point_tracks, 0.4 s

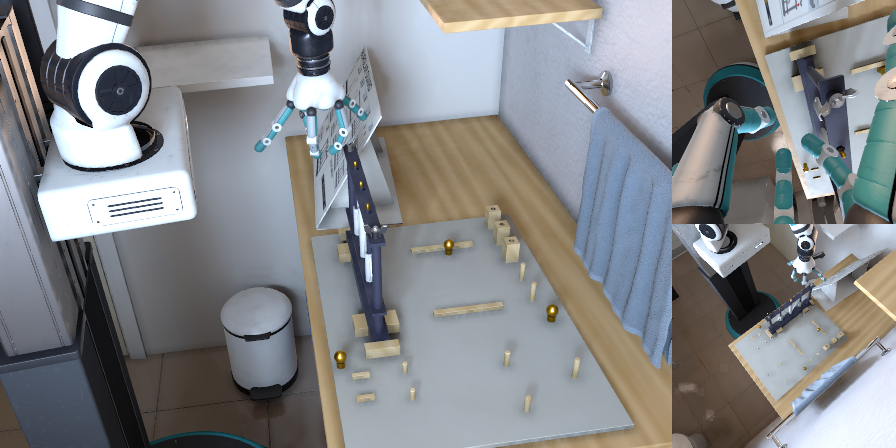R -31 -151 1367, 6 83 56, 45 48 -75, 38, tips 0 -27 146, 113 -37 129, 16 22 147, -16 21 146, -108 -35 133. Camera 1635, -6 -83 -55
0: (314.1, 84.4, 1.300)
1: (312.4, 137.6, 1.389)
2: (325.4, 149.7, 1.345)
3: (0.000, -0.027, 0.146)
4: (0.113, -0.037, 0.129)
5: (0.016, 0.022, 0.147)
6: (-0.016, 0.021, 0.146)
7: (-0.108, -0.035, 0.133)

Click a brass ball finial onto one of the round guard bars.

0: (357.6, 61.9, 1.244)
1: (351.4, 119.3, 1.332)
2: (368.9, 130.5, 1.290)
6: (-0.015, 0.022, 0.146)
7: (-0.112, -0.036, 0.129)
